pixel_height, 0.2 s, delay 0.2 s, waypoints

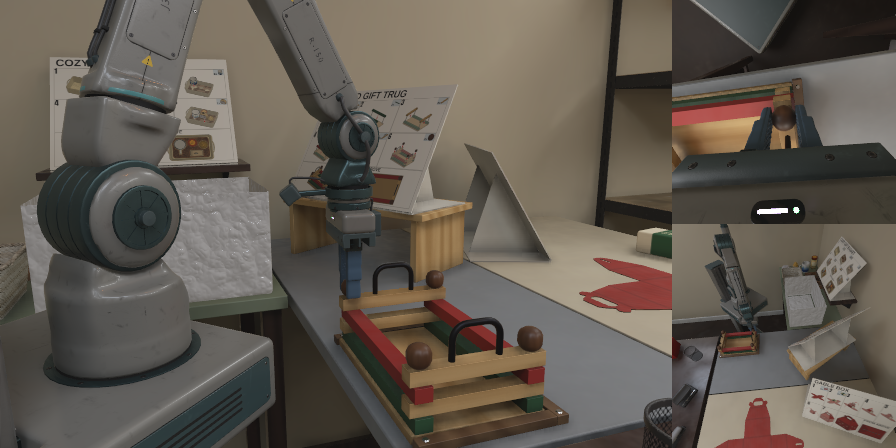R 17 250 757, 0 100 0, -24 0 97, 27. Base. Camera 350, 0 20 98, 100 2 0

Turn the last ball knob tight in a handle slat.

R350285100500610500473 B500500500
